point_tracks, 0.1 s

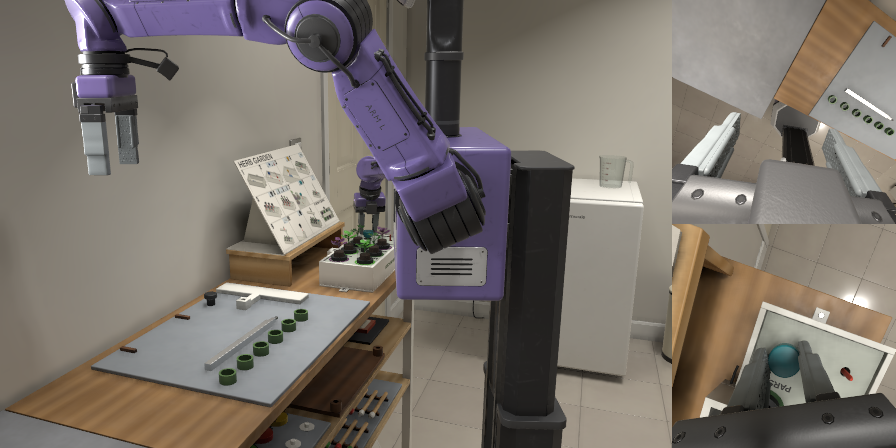R 103 16 2031, -3 88 48, 99 -4 13, 33. L -324 -92 917, 1 97 24, 7 -24 97, 94. Base. Camera 613, -1 -97 -24
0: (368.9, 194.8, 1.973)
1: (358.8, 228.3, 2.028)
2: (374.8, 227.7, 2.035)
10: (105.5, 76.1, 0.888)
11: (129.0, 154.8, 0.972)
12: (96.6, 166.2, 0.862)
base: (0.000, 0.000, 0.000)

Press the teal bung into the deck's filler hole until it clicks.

0: (368.9, 195.3, 1.974)
1: (361.4, 228.7, 2.029)
2: (372.3, 228.2, 2.034)
10: (105.5, 76.1, 0.888)
11: (129.0, 154.9, 0.972)
12: (96.7, 166.3, 0.862)
